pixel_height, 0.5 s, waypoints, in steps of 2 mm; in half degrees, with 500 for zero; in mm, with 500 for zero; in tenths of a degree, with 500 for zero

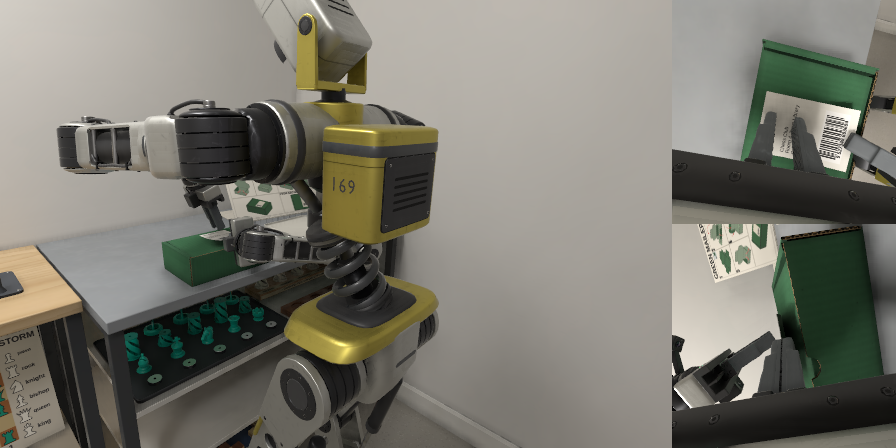R -253 324 937, -47 20 86, 15 98 -15, 0. L -315 310 1002, 25 94 25, 72 -1 -69, 19. Base. Camera 1217, 1 29 96, 100 -3 0

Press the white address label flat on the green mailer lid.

R233236446500498500500 L218229444500500500500 B500500500
